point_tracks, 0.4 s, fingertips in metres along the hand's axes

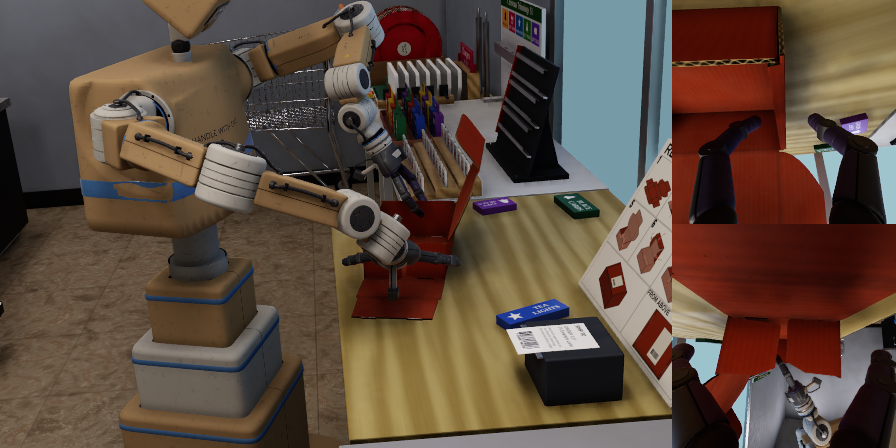R 123 74 1610, 20 22 96, -98 0 20, 126, tips 0 -101 126, 0 102 129. L 180 -41 1832, 58 79 19, 19 -36 91, 55, tips 0 36 146, 0 -35 147. Base. Camera 669, -7 -94 -34
0: (392.0, 250.4, 1.495)
1: (440.1, 262.8, 1.595)
2: (362.3, 262.1, 1.625)
3 thumb: (0.000, -0.101, 0.126)
4 index: (0.000, 0.102, 0.129)
10: (387.7, 158.2, 1.809)
11: (421.2, 198.0, 1.866)
12: (417.7, 210.0, 1.798)
13 thumb: (0.000, 0.036, 0.146)
14 index: (0.000, -0.035, 0.147)
base: (0.000, 0.000, 0.000)

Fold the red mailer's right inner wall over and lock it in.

0: (390.5, 250.4, 1.481)
1: (439.0, 262.9, 1.581)
2: (360.5, 262.2, 1.611)
10: (394.3, 134.4, 1.787)
11: (415.4, 181.5, 1.853)
12: (411.4, 192.6, 1.784)
13 thumb: (0.000, 0.037, 0.145)
14 index: (0.000, -0.035, 0.146)
